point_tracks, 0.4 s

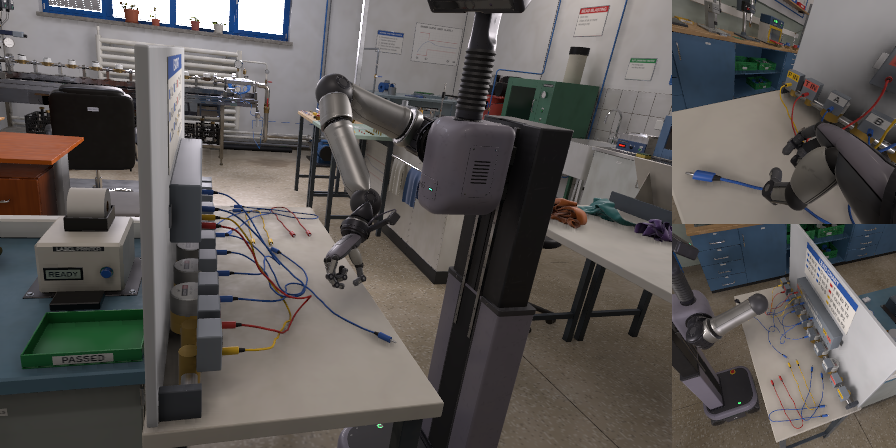R 27 131 947, 19 97 -13, -83 9 -56, 13, tips 15 22 90, 14 57 92, 5 37 62, -8 34 55. Base. Camera 1352, 10 -94 -32
0: (336.6, 230.0, 0.962)
1: (354.5, 286.3, 0.956)
2: (341.5, 289.0, 0.938)
3: (0.015, 0.022, 0.090)
4: (0.014, 0.057, 0.092)
5: (0.005, 0.037, 0.062)
6: (-0.008, 0.034, 0.055)
base: (0.000, 0.000, 0.000)

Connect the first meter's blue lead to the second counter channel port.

0: (349.8, 254.6, 0.921)
1: (374.1, 309.4, 0.932)
2: (365.2, 315.1, 0.906)
3: (0.014, 0.021, 0.091)
